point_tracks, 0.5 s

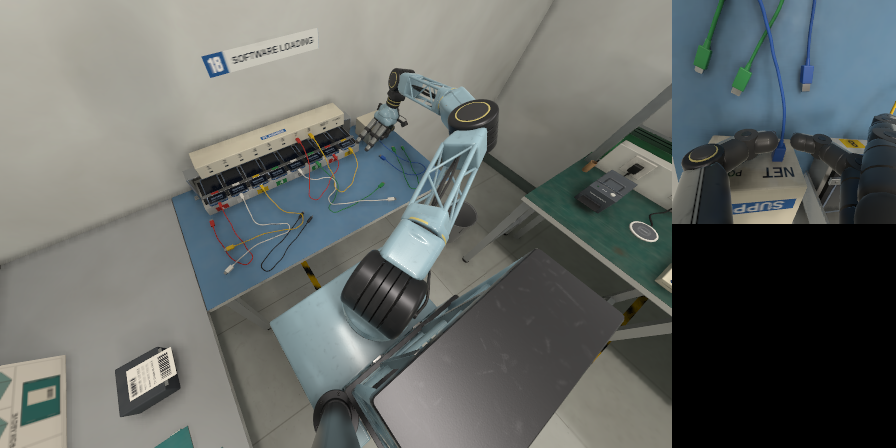R 210 -415 1184, -19 58 79, -75 44 -50, 14, tips 0 -19 158, 30 118 163, 0 18 160, -30 122 159. Base. Camera 1632, 0 -53 -85
0: (386.6, 116.0, 1.089)
1: (380.0, 137.8, 1.192)
2: (375.5, 139.6, 1.175)
3: (0.000, -0.019, 0.158)
4: (0.030, 0.118, 0.163)
5: (0.000, 0.018, 0.160)
6: (-0.030, 0.122, 0.159)
base: (0.000, 0.000, 0.000)

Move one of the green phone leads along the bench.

0: (392.9, 114.2, 1.048)
1: (385.8, 136.9, 1.152)
2: (381.0, 138.7, 1.135)
3: (0.000, -0.020, 0.158)
4: (0.030, 0.121, 0.159)
6: (-0.030, 0.126, 0.156)
